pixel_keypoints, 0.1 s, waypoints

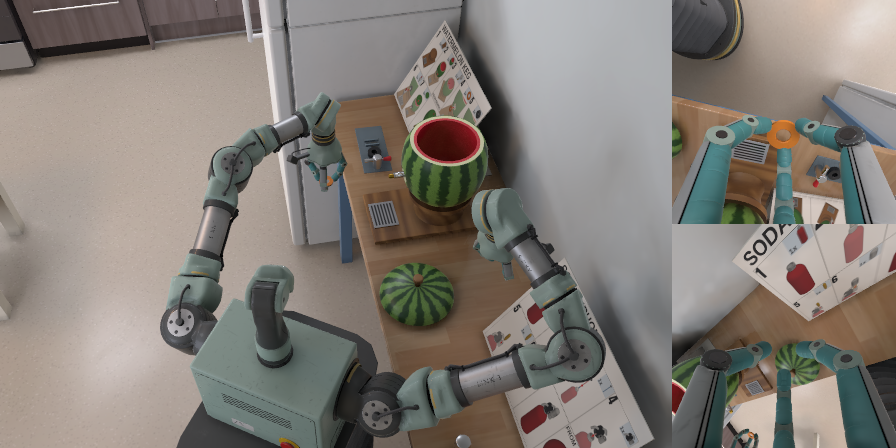R 354 75 1467, 26 42 87, -77 64 -8, 33, tips 0 -25 146, 21 12 146, -21 12 146. L -27 -118 1868, 2 65 76, -82 -42 38, 32, tips 0 23 146, 21 -12 146, -21 -12 146. Base. Camera 2286, -3 -65 -76

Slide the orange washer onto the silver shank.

R663517500674540500657561500t500500500i500500500m500500500 L487384500483428499495437502t500492497i490506496m509506496 B462463525
